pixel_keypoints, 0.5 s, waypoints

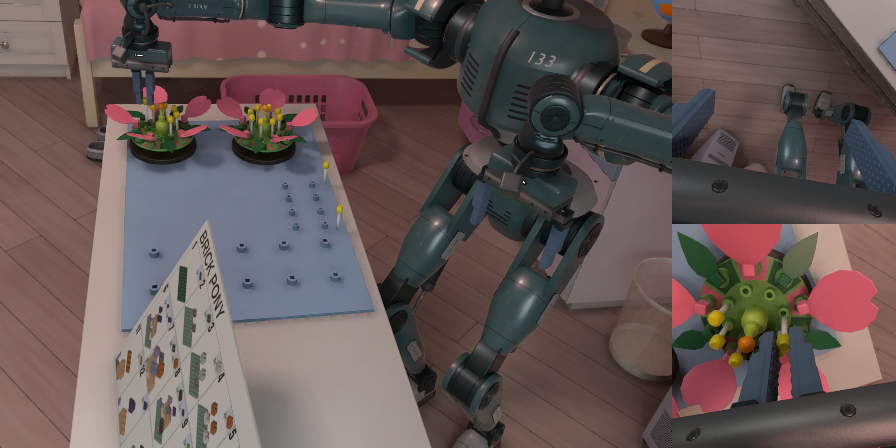R -396 -261 1473, -10 78 61, -99 -9 -5, 11. L 246 18 999, -10 78 61, -66 -51 55, 110. Base. Camera 858, 10 -78 -61

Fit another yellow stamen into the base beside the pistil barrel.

R306237503315318502305317503 L696412500 B500500500
